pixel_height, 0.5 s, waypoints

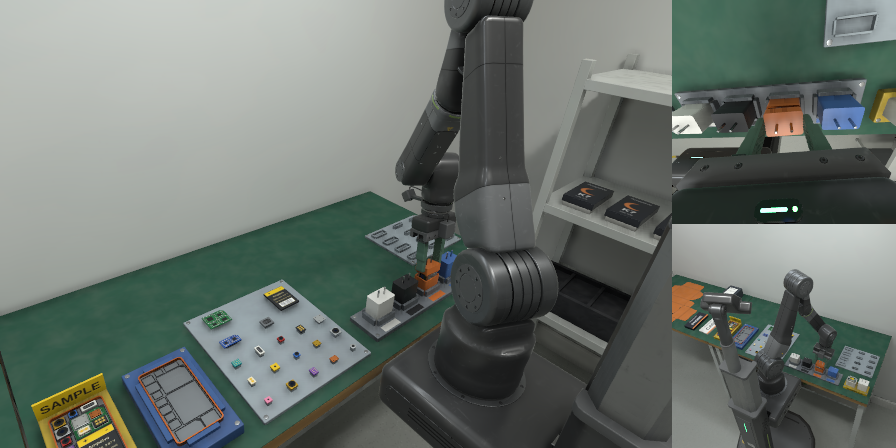R 256 560 846, 2 99 -15, 75 9 65, 51. Base. Camera 643, 3 48 87, 100 -6 0

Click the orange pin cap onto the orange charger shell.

R429264080509499501490 B500500500
